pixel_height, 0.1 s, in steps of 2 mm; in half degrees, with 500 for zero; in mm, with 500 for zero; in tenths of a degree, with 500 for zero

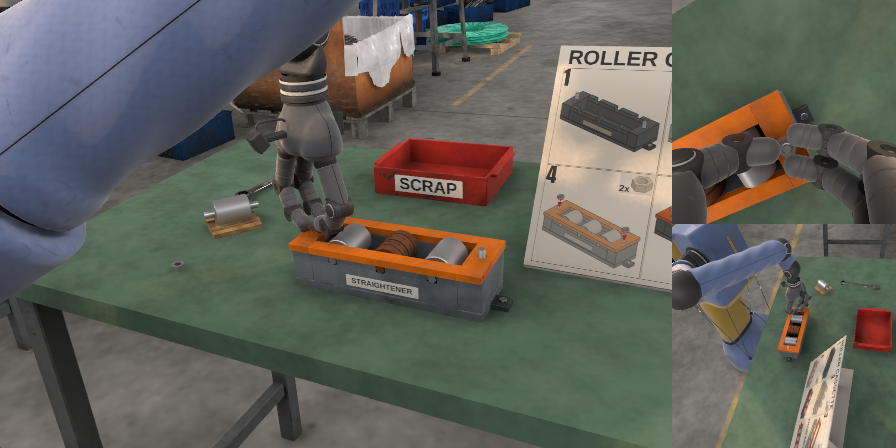R -57 387 827, -1 100 0, -52 0 85, 4, tips 0 -15 158, 15 12 161, -15 11 160. Base. Camera 1306, -4 42 91, 100 8 0

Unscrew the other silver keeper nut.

R317225460500451500496t500504498i500495497m500497498 B500500500
